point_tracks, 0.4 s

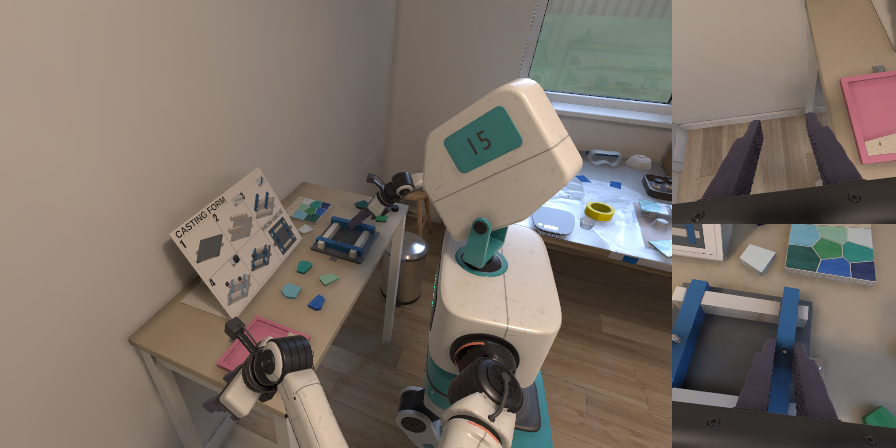R 64 -5 1406, -58 48 66, 42 -52 75, 20. L -222 324 741, -58 48 66, 41 -52 75, 50. Base. Camera 844, 0 -82 -57
0: (373.7, 204.9, 1.327)
1: (350.4, 224.5, 1.391)
2: (354.6, 219.0, 1.421)
10: (246.6, 377.7, 0.662)
11: (230.9, 376.6, 0.767)
12: (207.8, 407.2, 0.715)
base: (0.000, 0.000, 0.000)

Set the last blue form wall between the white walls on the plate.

0: (373.6, 207.0, 1.332)
1: (351.3, 225.1, 1.403)
2: (353.4, 222.2, 1.418)
10: (246.8, 377.7, 0.662)
11: (230.9, 376.6, 0.767)
12: (207.8, 407.2, 0.715)
